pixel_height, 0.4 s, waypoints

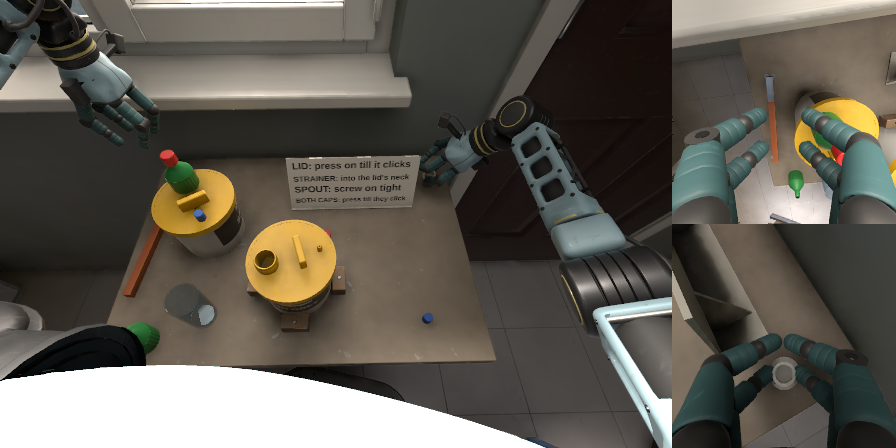R 212 527 477, -50 83 26, 45 0 89, 1, tips 19 -9 128, 19 8 127, -19 17 130, -19 -17 130. L -355 365 413, 0 100 1, 99 0 -12, 31, tips 19 24 131, 19 -24 131, -19 -23 131, -19 23 131. Base. Camera 580, 0 85 52, 100 0 0

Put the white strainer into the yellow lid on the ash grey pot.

R437160100500501501517t500492503i500510504m500500501r500500501 L134132214500500500499t500500500i500500500m500501500r500500500 B500500500
